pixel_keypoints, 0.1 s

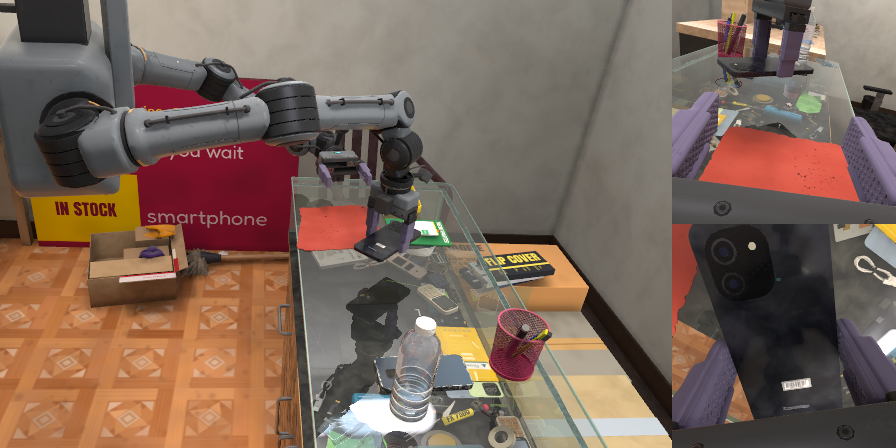R 112 31 1320, -9 86 50, 77 38 -51, 75. L 31 -111 1510, 26 51 -82, -96 6 -27, 94. Base. Camera 1723, 9 -86 -50

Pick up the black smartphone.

R554436510536494516557524503 L499402500 B500500500
